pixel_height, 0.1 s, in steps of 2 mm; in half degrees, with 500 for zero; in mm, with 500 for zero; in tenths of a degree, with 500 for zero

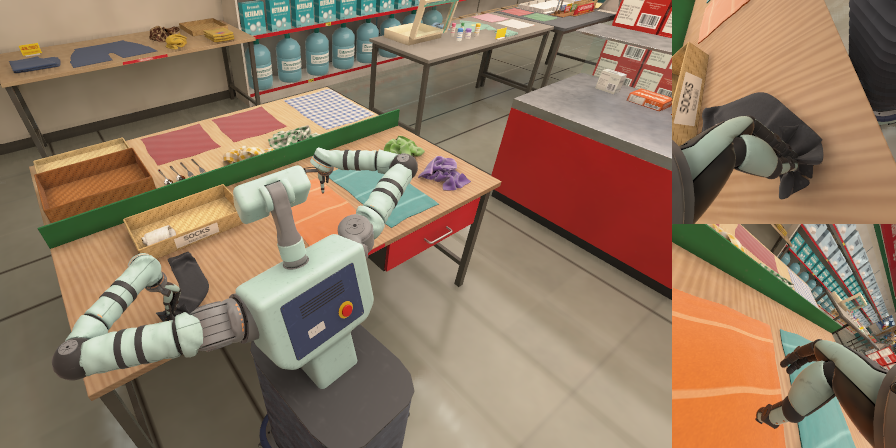R -46 912 1334, 0 100 0, 9 0 100, 59, tips 13 3 104, 18 75 106, 3 75 106. L -516 1018 796, -15 91 -39, -32 -41 -85, 0, tips 13 -33 105, 18 -43 106, 2 -39 104. Base. Camera 1814, 0 64 77, 100 0 0

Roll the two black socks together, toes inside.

R323184451500500500501t500500500i500500500m500500500 L171308398490500504500t504467482i497522488m502508495 B500500500
